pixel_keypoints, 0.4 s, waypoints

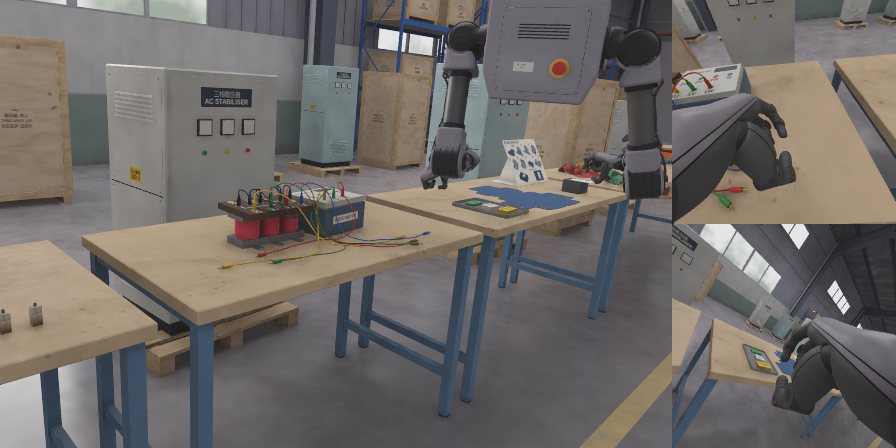R 909 -171 1923, -26 61 75, -16 -79 59, 10, tips 15 29 108, 22 64 110, 5 43 75, -11 40 66, -27 38 59. L 376 -131 2026, 26 77 58, 86 9 -50, 10, tips 15 -29 108, 22 -64 109, 5 -44 75, -11 -40 66, -27 -37 59. Base. Camera 552, 7 -96 -26

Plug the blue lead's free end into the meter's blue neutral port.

R772392500751430502750425498t500500500i499500500m500500501r500500500l500500500 L586466521597504519587502522t500500500i500500500m500500500r500500500l499500500 B500500500
